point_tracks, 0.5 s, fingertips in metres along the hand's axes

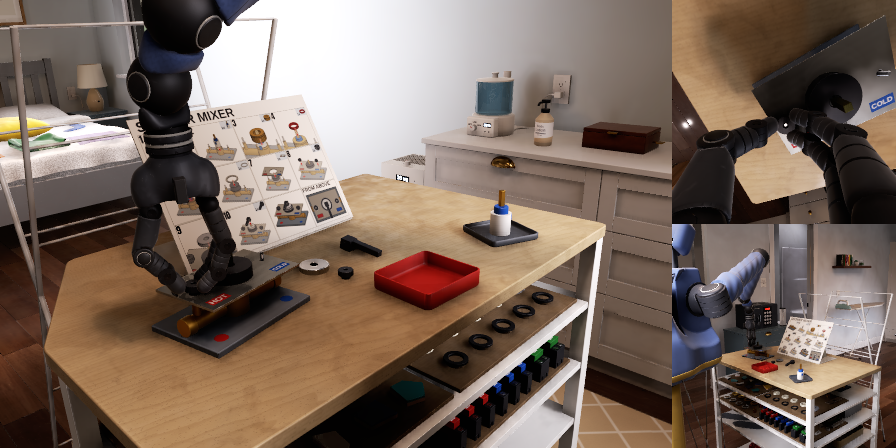R -201 75 798, 6 94 34, 92 -18 35, 12, tips 0 -19 176, 15 16 177, -15 15 177. Camera 420, -4 -94 -33
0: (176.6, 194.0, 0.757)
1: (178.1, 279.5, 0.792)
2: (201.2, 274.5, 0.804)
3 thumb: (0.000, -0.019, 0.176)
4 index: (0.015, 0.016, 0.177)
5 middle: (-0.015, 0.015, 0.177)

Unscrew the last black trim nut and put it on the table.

0: (179.5, 194.6, 0.753)
1: (188.3, 280.7, 0.787)
2: (193.1, 274.2, 0.805)
3 thumb: (0.000, -0.007, 0.171)
4 index: (0.015, 0.006, 0.173)
5 middle: (-0.015, 0.005, 0.174)
